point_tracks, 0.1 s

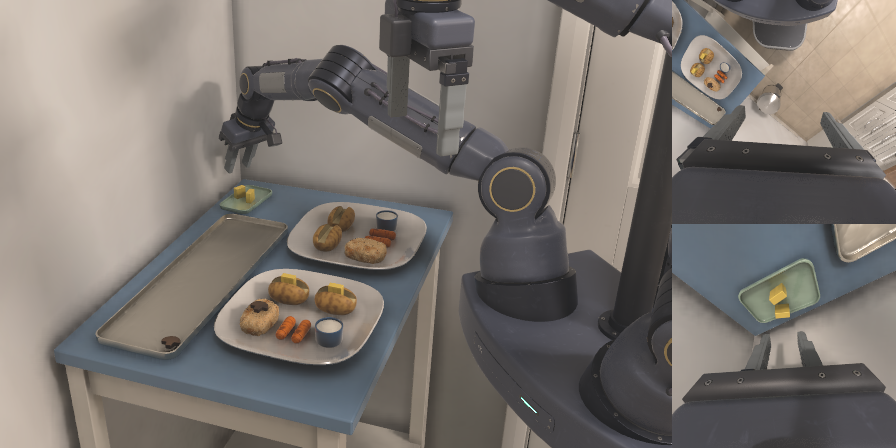R -216 -133 1730, -29 68 67, -72 31 -62, 38. L 90 -106 823, -1 89 46, 34 43 -83, 110. Base. Camera 766, 1 -89 -46
0: (249.0, 121.1, 1.649)
1: (247.5, 159.2, 1.749)
2: (226.6, 166.2, 1.712)
10: (427.1, 6.0, 0.768)
11: (449.0, 143.6, 0.769)
12: (395.0, 103.0, 0.877)
base: (0.000, 0.000, 0.000)

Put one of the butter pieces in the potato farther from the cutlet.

0: (248.8, 126.2, 1.654)
1: (247.4, 163.7, 1.754)
2: (226.7, 171.1, 1.717)
10: (427.1, 6.0, 0.768)
11: (448.9, 143.6, 0.769)
12: (394.9, 102.9, 0.877)
